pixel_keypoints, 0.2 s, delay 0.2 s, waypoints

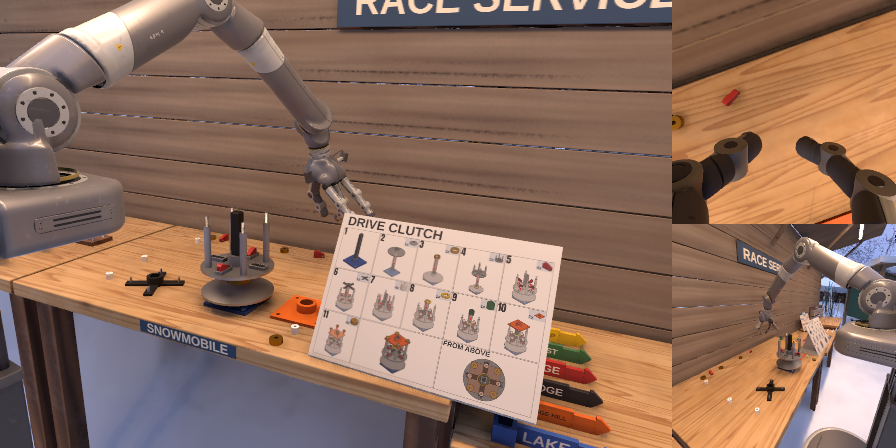R -12 -33 1286, 17 87 47, 71 22 -67, 32, tips 0 -34 175, 30 124 158, 0 22 177, -30 124 158. Base. Camera 496, 5 -96 -27

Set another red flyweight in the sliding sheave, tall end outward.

R471452581482501571486506570t500505500i500501499m500504501r500501499 B500500500
